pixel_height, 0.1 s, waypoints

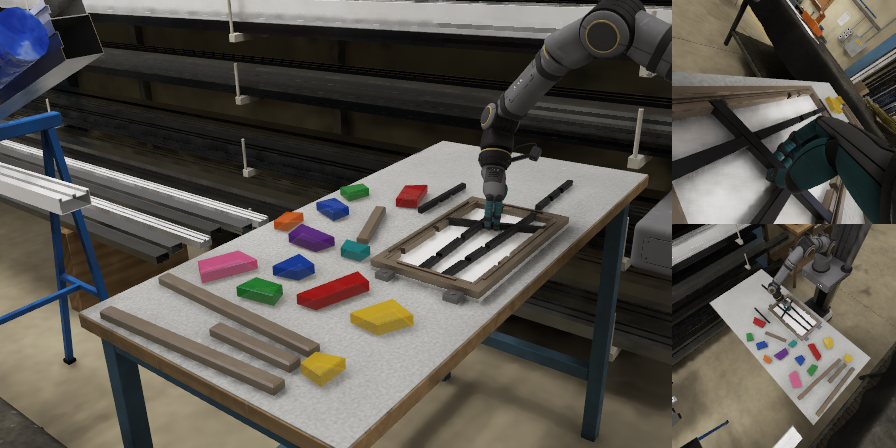R 295 555 1269, -1 100 -1, -33 -1 -94, 7, tips 12 27 104, 18 46 105, 3 47 105. Base. Camera 575, -2 39 92, 100 4 0

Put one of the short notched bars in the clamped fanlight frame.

R494221026500500500499t500499500i500501500m500501500 B500499500
